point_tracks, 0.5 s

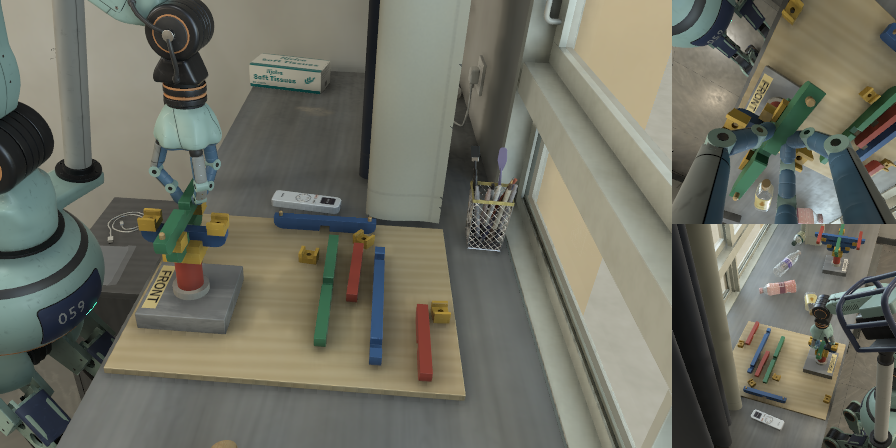R -220 -43 924, -6 86 50, 100 7 -1, 10, tips 0 -19 145, 4 9 141, -6 9 142. Base. Camera 1466, 3 -84 -54
0: (186.2, 120.9, 0.864)
1: (181.4, 194.4, 0.924)
2: (201.1, 195.8, 0.924)
3: (0.000, -0.019, 0.145)
4: (0.004, 0.009, 0.141)
5: (-0.006, 0.009, 0.142)
base: (0.000, 0.000, 0.000)

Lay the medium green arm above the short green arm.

0: (186.7, 119.5, 0.863)
1: (179.9, 193.0, 0.923)
2: (203.7, 194.8, 0.923)
3: (0.000, -0.024, 0.146)
4: (0.008, 0.011, 0.141)
5: (-0.009, 0.011, 0.142)
